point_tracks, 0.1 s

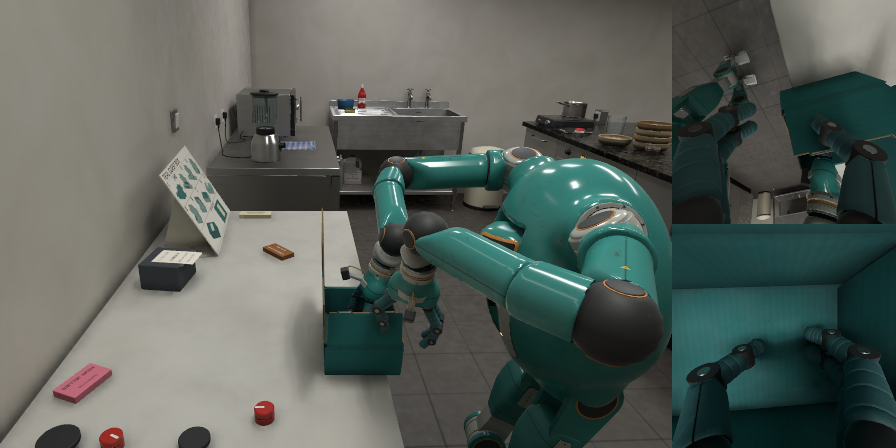R 45 232 1118, -36 85 39, -2 -42 90, 43, tips 0 -30 145, 12 30 147, -12 30 147. L 130 203 904, -5 80 60, -96 -21 20, 59, tips 0 38 145, 12 -38 146, -12 -38 147. Base. Camera 636, 2 -93 -36
0: (374.3, 281.1, 1.071)
1: (355.1, 330.6, 1.090)
2: (353.6, 314.2, 1.146)
3: (0.000, -0.030, 0.145)
4: (0.012, 0.030, 0.147)
5: (-0.012, 0.030, 0.147)
10: (413.6, 284.4, 0.833)
11: (383.5, 325.0, 0.912)
12: (424.8, 335.9, 0.896)
13: (0.000, 0.038, 0.145)
14: (0.012, -0.038, 0.146)
15: (-0.012, -0.038, 0.147)
base: (0.000, 0.000, 0.000)

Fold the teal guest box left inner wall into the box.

0: (374.1, 286.2, 1.076)
1: (355.8, 337.1, 1.091)
2: (353.8, 317.3, 1.157)
3: (0.000, -0.040, 0.147)
5: (-0.012, 0.033, 0.148)
10: (410.1, 282.8, 0.843)
11: (380.1, 320.7, 0.926)
12: (419.5, 337.2, 0.900)
13: (0.000, 0.039, 0.146)
14: (0.012, -0.039, 0.146)
